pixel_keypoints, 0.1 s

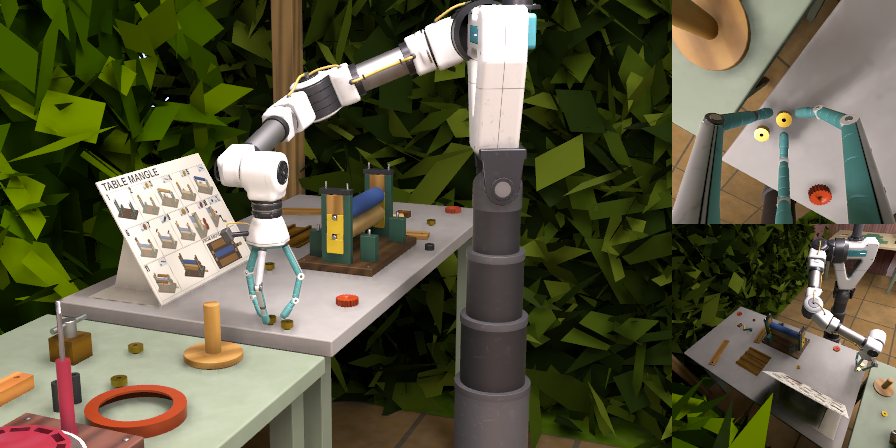R -132 181 1863, 1 97 23, 26 -23 94, 40, tips 0 -26 200, 23 13 200, -23 13 199. Base. Camera 634, -1 -97 -24

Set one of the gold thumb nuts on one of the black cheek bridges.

R432552501429646499440630502t500500500i500500500m500500500 B500500500
